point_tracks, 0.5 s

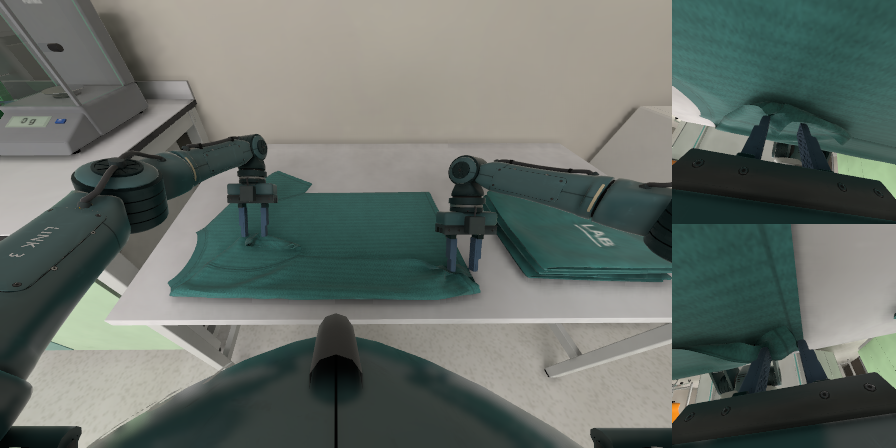R 285 93 509, 0 99 11, 100 0 0, 38. L -207 20 576, 1 100 8, 100 -1 0, 39. Base. Head 0 46. Camera 464, 0 -70 -72
0: (464.7, 211.1, 0.496)
1: (448.4, 264.3, 0.509)
2: (474.3, 264.3, 0.509)
10: (251.8, 183.3, 0.566)
11: (265.2, 230.8, 0.576)
12: (242.2, 231.0, 0.576)
base: (0.000, 0.000, 0.000)
head: (0.000, 0.799)

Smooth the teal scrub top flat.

0: (465.1, 208.3, 0.495)
1: (446.1, 261.0, 0.513)
2: (474.7, 261.0, 0.513)
10: (251.8, 181.1, 0.563)
11: (267.1, 228.6, 0.579)
12: (241.7, 228.8, 0.579)
